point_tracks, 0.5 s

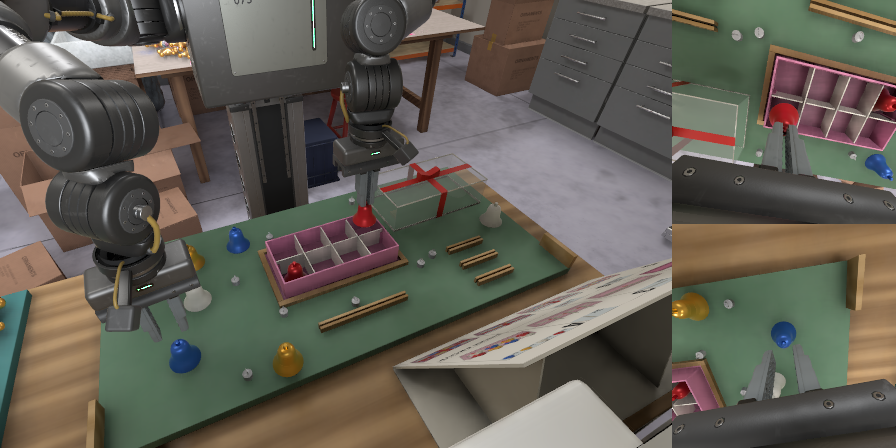R -226 137 508, 0 75 66, -88 32 -36, 24. L 54 -48 695, 0 75 66, -91 27 -31, 6. Base. Camera 540, 0 -75 -66
0: (136.5, 264.0, 0.429)
1: (184.0, 318.1, 0.516)
2: (150.3, 331.6, 0.500)
10: (368.1, 138.0, 0.616)
11: (358.2, 198.4, 0.691)
12: (370.6, 195.0, 0.698)
base: (0.000, 0.000, 0.000)

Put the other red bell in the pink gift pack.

0: (140.8, 271.6, 0.436)
1: (186.8, 323.6, 0.523)
2: (153.8, 337.1, 0.507)
10: (367.6, 145.1, 0.625)
11: (359.3, 203.6, 0.701)
12: (368.9, 200.9, 0.707)
